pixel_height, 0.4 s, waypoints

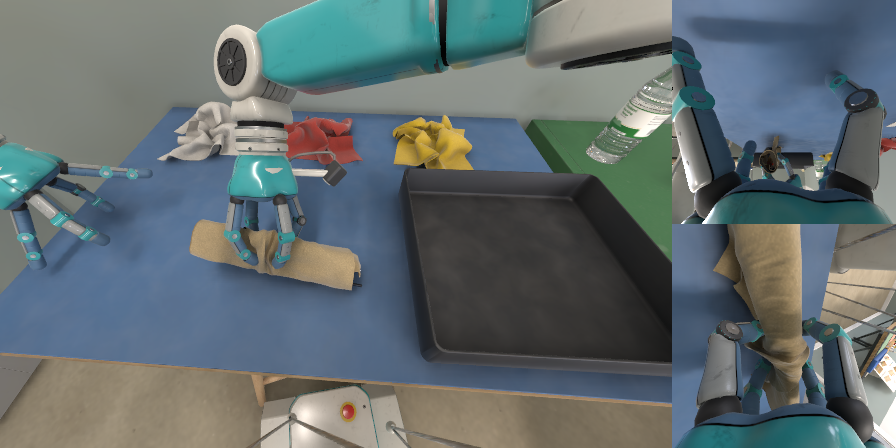R -91 290 181, -3 81 -58, -73 -41 -54, 34, tips 0 -28 123, 25 0 124, 0 19 123, -20 0 123. L -351 298 242, 46 89 -3, -57 33 75, 109, tips 0 62 123, 96 0 108, 0 -61 123, -94 0 111. Base. Head -9 52. Camera 344, 0 79 62, 100 0 0

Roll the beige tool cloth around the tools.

R270244048500500500496t500503499i496500499m500498500r502500499 L102219046500500500501t500500500i500500501m500500500r498500498 B500500500
